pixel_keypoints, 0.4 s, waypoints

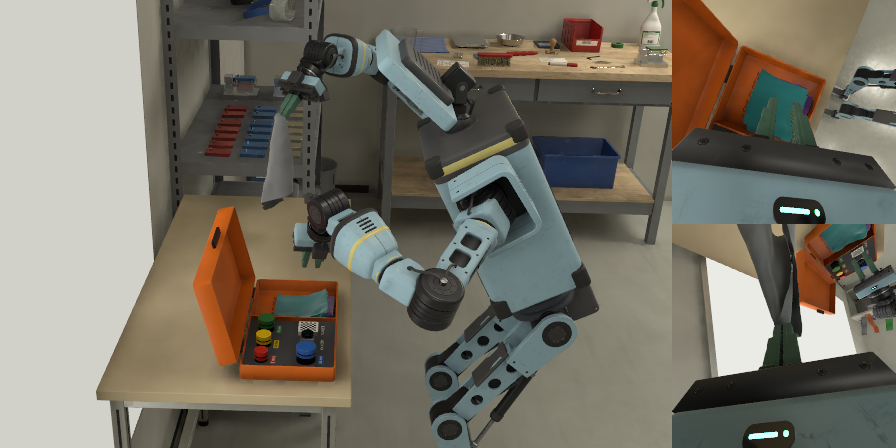R -136 -279 2240, -46 82 -34, 82 25 -51, 2. L -57 87 2014, -20 58 79, 98 5 21, 20. Base. Camera 1052, 3 -91 -41

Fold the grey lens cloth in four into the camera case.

R469291497438340503446343499 L488502511483541513467542511 B500500500
